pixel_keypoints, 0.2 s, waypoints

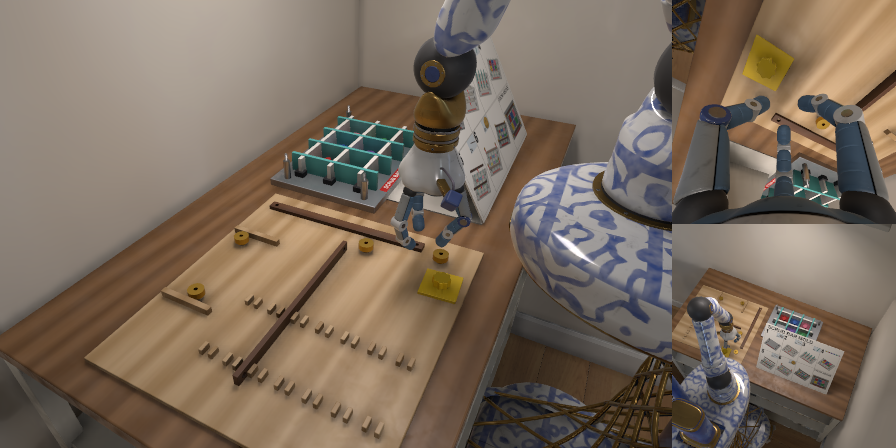R 132 14 724, 0 82 58, -91 -23 33, 38, tips 0 -27 147, 23 13 147, -23 13 146. Base. Camera 522, -2 -81 -59

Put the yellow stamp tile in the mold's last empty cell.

R612436479623548479582533481t500501500i500500500m500500500 B500500500
